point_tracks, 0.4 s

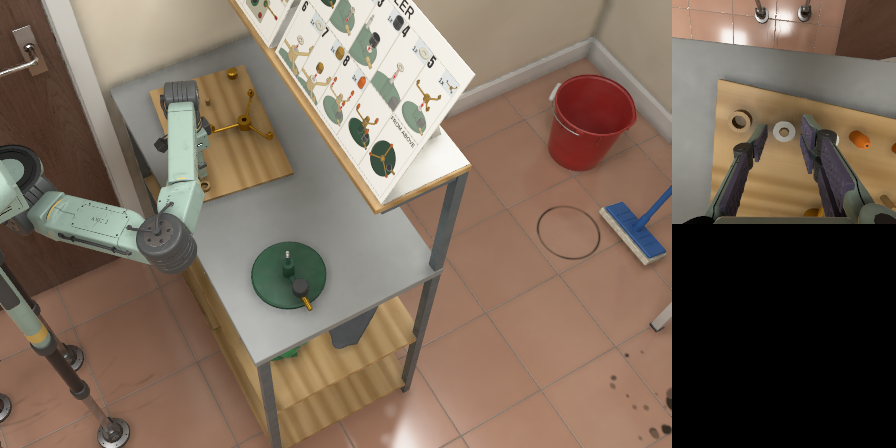R -336 -145 1925, -2 52 85, -57 -71 42, 42. Base. Camera 1601, 2 -53 -85
0: (188.8, 132.0, 1.823)
1: (202.0, 171.6, 1.912)
2: (189.3, 154.4, 1.938)
base: (0.000, 0.000, 0.000)

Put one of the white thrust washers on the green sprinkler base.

0: (188.8, 132.0, 1.823)
1: (199.9, 168.7, 1.916)
2: (191.5, 157.2, 1.934)
